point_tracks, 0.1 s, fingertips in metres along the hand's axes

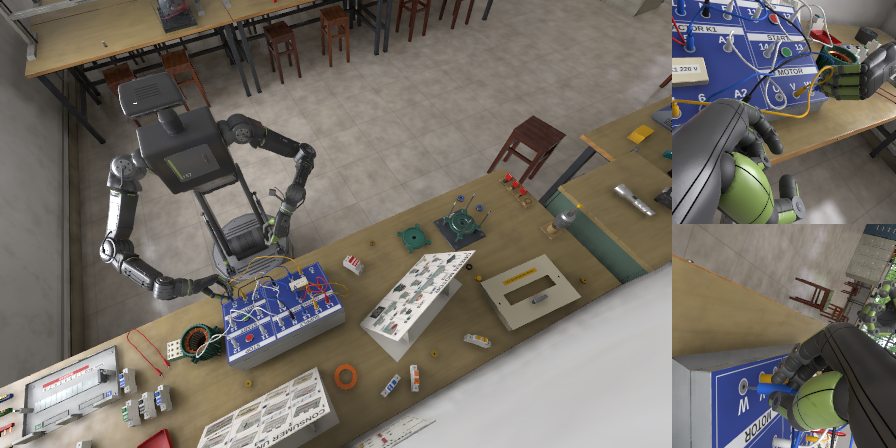R -418 279 1175, 75 62 22, 35 -66 66, 2, tips 15 41 124, 20 60 126, 3 55 126, -13 50 122, -28 53 109. L -295 53 1253, -75 47 47, -23 -85 48, 12, tips 18 -28 106, 17 -66 108, 7 -43 74, -10 -40 66, -21 -39 60. Base. Camera 2018, -4 -51 -86
0: (200.4, 277.1, 1.149)
1: (225.1, 297.5, 1.168)
2: (228.4, 292.9, 1.183)
3 thumb: (0.015, 0.041, 0.124)
4 index: (0.020, 0.060, 0.126)
5 middle: (0.003, 0.055, 0.126)
6 ring: (-0.013, 0.050, 0.122)
7 little: (-0.028, 0.053, 0.109)
10: (282.7, 222.2, 1.197)
11: (262.8, 232.6, 1.261)
12: (263.7, 239.2, 1.245)
13 thumb: (0.018, -0.028, 0.106)
14 index: (0.017, -0.066, 0.108)
15 middle: (0.007, -0.043, 0.074)
16 ring: (-0.010, -0.040, 0.066)
17 little: (-0.021, -0.039, 0.060)
base: (0.000, 0.000, 0.000)

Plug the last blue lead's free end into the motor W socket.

0: (200.4, 277.2, 1.149)
1: (225.3, 297.4, 1.169)
2: (228.4, 293.2, 1.183)
3 thumb: (0.018, 0.061, 0.115)
4 index: (0.020, 0.047, 0.121)
5 middle: (0.005, 0.048, 0.122)
15 middle: (0.007, -0.044, 0.074)
